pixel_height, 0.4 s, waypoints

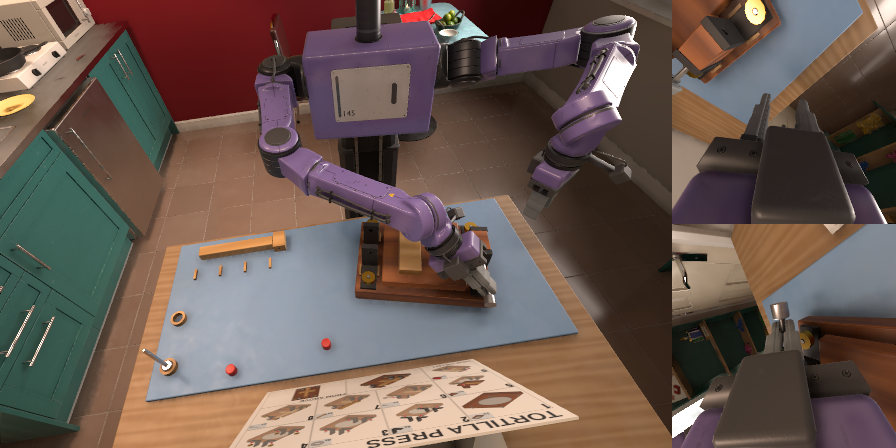R 249 603 331, 65 68 -34, -70 71 10, 7. L 383 541 482, 0 100 0, 76 0 64, 38. Base. Camera 709, -7 76 65, 100 9 0

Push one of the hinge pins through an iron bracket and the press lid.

R485281106500500500493 L537205169 B500500500
